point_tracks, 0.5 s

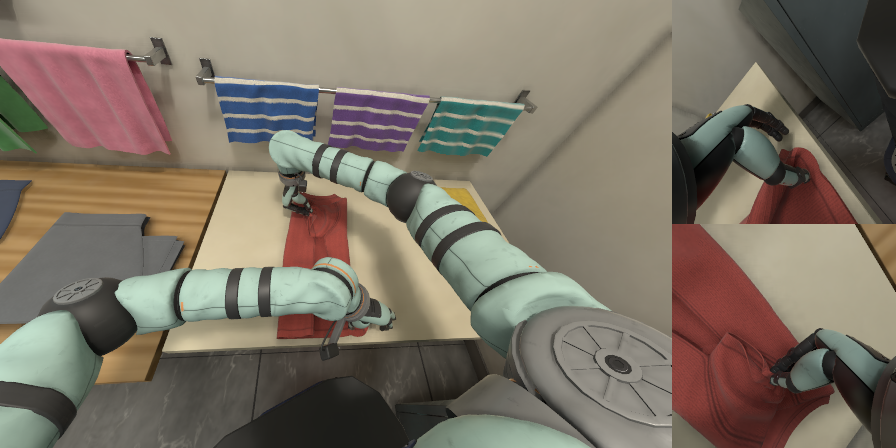R -82 -36 649, 59 47 66, -81 40 43, 0, tips 12 33 105, 18 41 105, 3 39 105. L 68 217 477, -11 62 78, -99 -1 -13, 52, tips 13 -7 105, 18 -72 106, 4 -72 105. Base. Head -26 39. Camera 1265, 10 -62 -78
0: (275.2, 186.8, 0.569)
1: (309.4, 209.1, 0.644)
2: (304.2, 212.1, 0.653)
3: (0.012, 0.033, 0.105)
4: (0.018, 0.041, 0.105)
5: (0.003, 0.039, 0.105)
10: (382.0, 306.0, 0.384)
11: (350.0, 325.5, 0.472)
12: (383.2, 324.0, 0.482)
13: (0.013, -0.007, 0.105)
14: (0.018, -0.072, 0.106)
15: (0.004, -0.072, 0.105)
base: (0.000, 0.000, 0.000)
head: (-0.449, 0.681)

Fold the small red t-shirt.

0: (275.2, 186.8, 0.569)
1: (309.5, 209.1, 0.644)
2: (304.2, 212.1, 0.653)
3: (0.017, 0.066, 0.086)
4: (0.015, 0.019, 0.092)
5: (0.005, 0.028, 0.099)
10: (387.2, 304.4, 0.379)
11: (354.0, 324.3, 0.468)
12: (387.3, 322.8, 0.477)
14: (0.018, -0.072, 0.105)
